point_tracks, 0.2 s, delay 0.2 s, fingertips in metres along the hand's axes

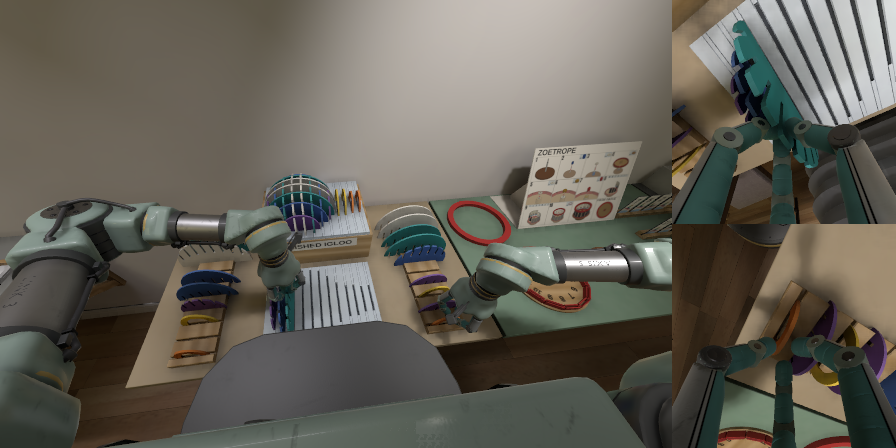R 312 234 586, 0 66 75, -11 -75 65, 18, tips 0 -17 146, 14 8 146, -15 8 146. L -129 172 585, 1 68 73, 99 -9 7, 0, tips 0 9 145, 5 -5 144, -5 -5 144. Base. Camera 683, 0 -66 -75
0: (475.4, 292.9, 0.496)
1: (457.4, 319.8, 0.574)
2: (450.7, 305.1, 0.599)
3 thumb: (0.000, -0.017, 0.146)
4 index: (0.014, 0.008, 0.146)
5 middle: (-0.015, 0.008, 0.146)
10: (276.6, 263.4, 0.498)
11: (289.5, 288.4, 0.586)
12: (281.7, 289.2, 0.585)
13 thumb: (0.000, 0.009, 0.145)
14 index: (0.005, -0.005, 0.144)
15 middle: (-0.005, -0.005, 0.144)
base: (0.000, 0.000, 0.000)

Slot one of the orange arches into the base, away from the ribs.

0: (474.0, 293.3, 0.498)
1: (456.2, 320.1, 0.576)
2: (449.5, 305.4, 0.601)
4 index: (0.015, 0.008, 0.146)
10: (276.3, 263.8, 0.499)
11: (296.5, 287.9, 0.589)
12: (273.9, 290.3, 0.584)
13 thumb: (0.000, -0.021, 0.122)
14 index: (-0.027, 0.016, 0.110)
15 middle: (0.026, 0.016, 0.111)
